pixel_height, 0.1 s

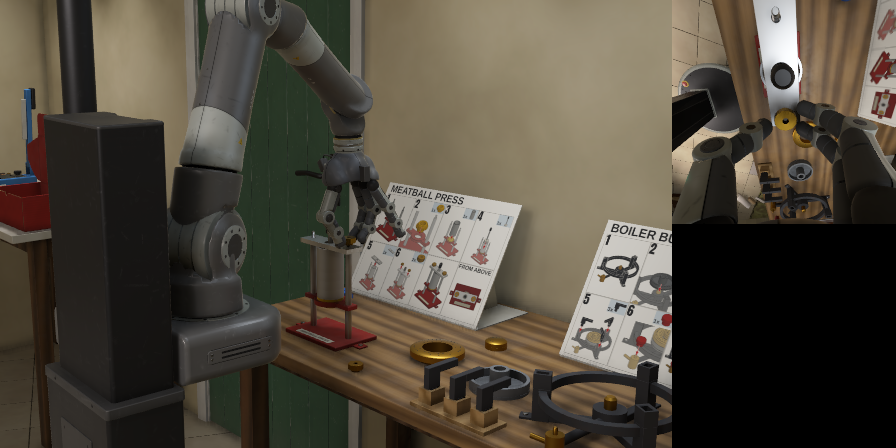R 32 416 1824, 4 100 1, 84 -4 54, 31, tips 0 -28 176, 30 25 178, 0 27 178, -30 102 173. Base. Camera 654, 0 21 98, 100 0 0

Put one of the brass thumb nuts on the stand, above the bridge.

R351234238500500500516t500492500i500509500m500507500r500518488 B500500500
